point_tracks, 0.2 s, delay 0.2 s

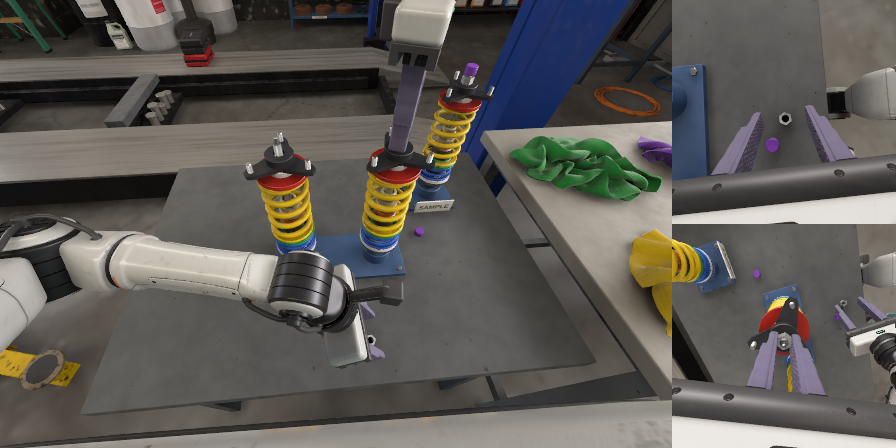R 94 -127 394, 0 61 79, -34 74 -58, 18. L 64 200 489, 39 52 76, 15 78 -61, 60. Base. Head -3 52. Camera 1283, 0 -61 -79
0: (420.1, 42.2, 0.300)
1: (401.9, 128.9, 0.406)
2: (396.7, 143.4, 0.383)
10: (346.8, 316.2, 0.398)
11: (375.7, 357.0, 0.465)
12: (365.6, 311.4, 0.514)
base: (0.000, 0.000, 0.000)
head: (-0.061, 0.909)

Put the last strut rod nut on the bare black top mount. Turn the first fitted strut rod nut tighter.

0: (420.6, 42.2, 0.300)
1: (401.7, 130.5, 0.403)
2: (397.6, 141.6, 0.386)
10: (347.4, 317.4, 0.402)
11: (376.0, 357.6, 0.469)
12: (365.8, 312.3, 0.518)
base: (0.000, 0.000, -0.001)
